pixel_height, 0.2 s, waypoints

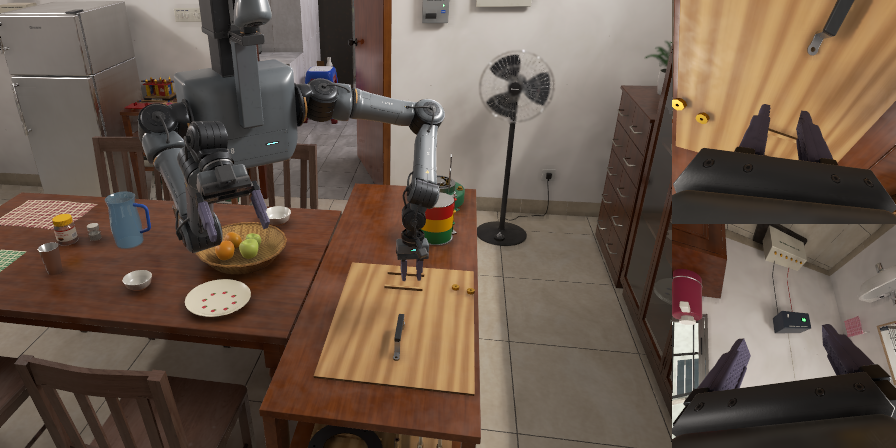R -205 523 1010, 35 62 -70, 90 0 44, 94. L 202 1010 1582, -1 100 0, -100 -1 -3, 36. Base. Camera 1144, -2 46 89, 100 3 0

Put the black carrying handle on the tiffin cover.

R238226621 L407286125499508499500
